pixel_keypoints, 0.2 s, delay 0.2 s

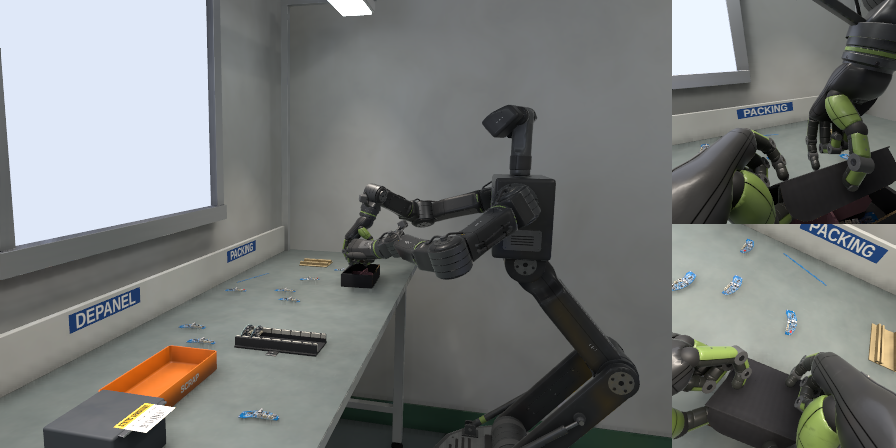R 87 112 1784, 26 94 -23, -89 33 32, 44, tips 15 5 118, 15 86 119, 7 44 74, -10 41 66, -22 39 60. L 69 124 1729, -14 62 77, 88 44 -19, 0, tips 18 -37 107, 21 -54 107, 7 -45 63, -10 -43 56, -22 -42 51. Base. Camera 444, 1 -99 -14

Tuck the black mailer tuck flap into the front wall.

R515500501532547501518554499t500505499i500501501m500500500r500500500l500500500 L528523499523558499517554499t502496498i500503499m500501501r500500500l500500500 B500500500
